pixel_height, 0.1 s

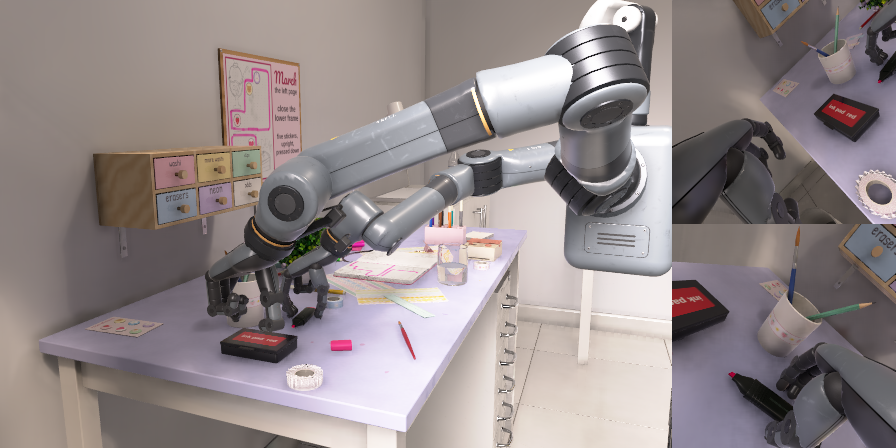R -67 360 1069, 0 100 0, -96 0 29, 38, tips 16 20 124, 26 74 125, 6 74 125, -13 40 67. L -127 271 736, -1 100 0, 82 1 -57, 29, tips 18 -15 108, 27 -78 109, 6 -43 75, -13 -40 67. Base. Camera 376, 0 17 98, 100 2 0

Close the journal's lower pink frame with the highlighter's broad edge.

R304310014500500500490t501505500i500495500m500495500r500500500 L245327104500500500501t500500500i500499501m500500500r500500500 B500500500
